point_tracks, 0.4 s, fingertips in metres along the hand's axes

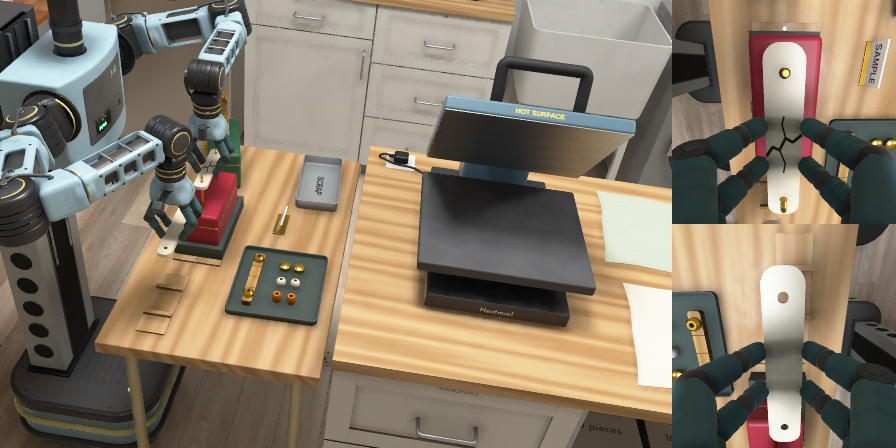R -332 9 1439, -9 78 62, -99 -15 5, 25, tips 18 -20 131, 19 20 131, -19 20 130, -19 -20 130. L -289 -135 1590, -9 78 61, 99 14 -5, 24, tips 19 20 130, 19 -20 131, -19 -20 131, -19 20 131. Base. Camera 1090, 9 -78 -61
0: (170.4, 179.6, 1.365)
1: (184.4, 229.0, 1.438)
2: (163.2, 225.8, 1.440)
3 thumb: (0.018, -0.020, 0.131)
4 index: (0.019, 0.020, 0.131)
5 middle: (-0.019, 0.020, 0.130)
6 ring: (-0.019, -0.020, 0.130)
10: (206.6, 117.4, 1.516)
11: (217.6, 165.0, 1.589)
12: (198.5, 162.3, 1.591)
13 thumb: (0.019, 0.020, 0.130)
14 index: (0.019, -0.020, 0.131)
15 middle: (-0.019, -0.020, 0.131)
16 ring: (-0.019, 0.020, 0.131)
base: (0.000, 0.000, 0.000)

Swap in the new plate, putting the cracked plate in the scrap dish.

0: (166.3, 165.9, 1.367)
1: (176.9, 215.4, 1.440)
2: (162.9, 213.3, 1.441)
3 thumb: (0.018, -0.012, 0.128)
4 index: (0.019, 0.007, 0.126)
5 middle: (-0.019, 0.006, 0.125)
6 ring: (-0.019, -0.005, 0.125)
10: (206.7, 105.1, 1.499)
11: (214.7, 153.3, 1.572)
12: (201.7, 151.5, 1.573)
13 thumb: (0.019, 0.012, 0.128)
14 index: (0.019, -0.007, 0.126)
15 middle: (-0.019, -0.007, 0.126)
16 ring: (-0.019, 0.006, 0.126)
